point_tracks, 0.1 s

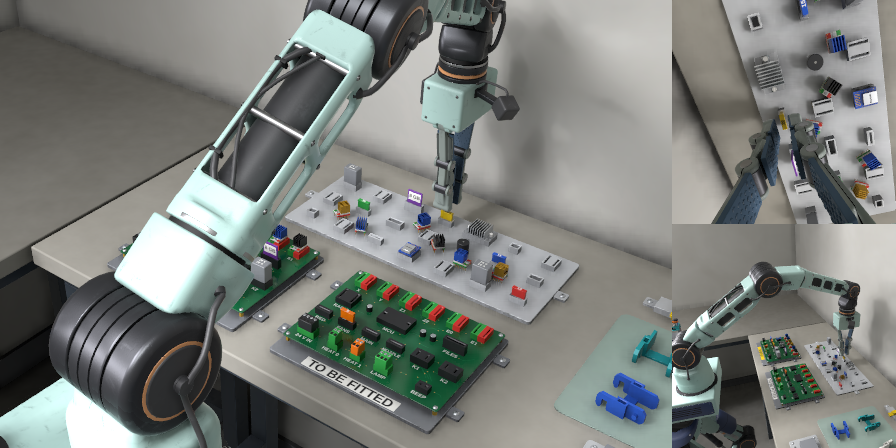R 159 -44 1329, -3 83 56, -59 44 -68, 14. Base. Camera 749, 3 -83 -55
0: (456.2, 115.4, 1.262)
1: (453.8, 186.5, 1.340)
2: (441.6, 196.5, 1.317)
base: (0.000, 0.000, 0.000)

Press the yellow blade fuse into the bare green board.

0: (456.8, 116.7, 1.263)
1: (454.4, 187.8, 1.341)
2: (442.1, 197.7, 1.318)
